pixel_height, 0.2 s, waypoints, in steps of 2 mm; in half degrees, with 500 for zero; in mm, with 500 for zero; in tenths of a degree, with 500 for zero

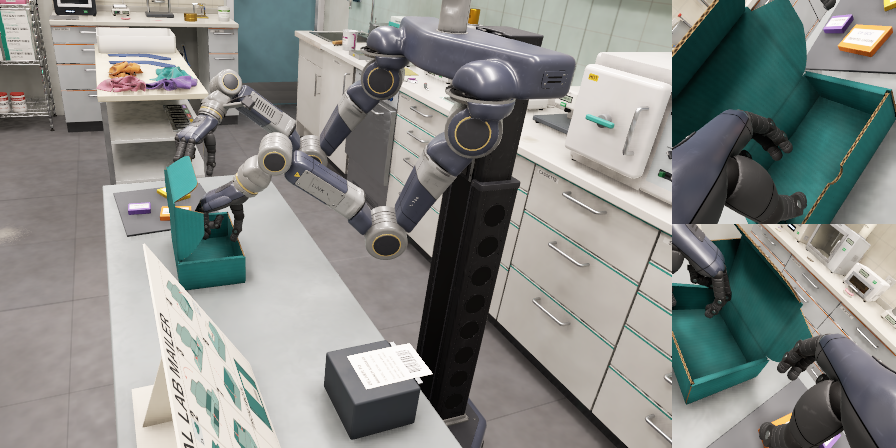R -301 517 1243, 3 98 -22, -54 -17 -82, 57, tips 15 11 124, 23 83 125, 6 83 125, -10 40 66, -21 40 60. L -213 576 1045, -4 100 0, 99 4 -12, 44, tips 15 -17 125, 24 -77 125, 7 -76 125, -10 -40 66, -21 -39 60. Base. Camera 1519, 3 46 89, 100 -7 0

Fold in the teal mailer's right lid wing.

R187170503494511488499t500500500i500500500m500500500r500500499l500500500 L212242456500504497499t500500500i500500500r500500500l500500500 B500500500
